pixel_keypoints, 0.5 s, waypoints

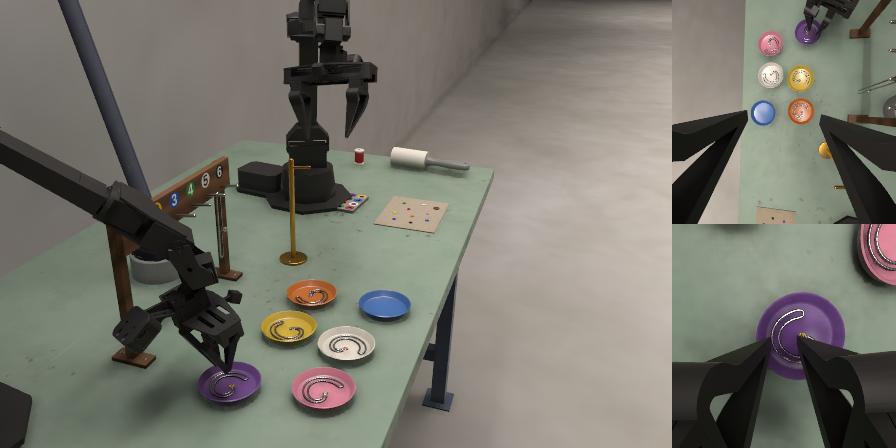R -166 198 897, 17 86 47, 67 25 -70, 24. L -13 -149 1012, -3 100 1, -92 -3 38, 66. Camera 586, 1 -91 -41

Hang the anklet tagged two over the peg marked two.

R363612505377706502392722505 L493249500468361499515359501
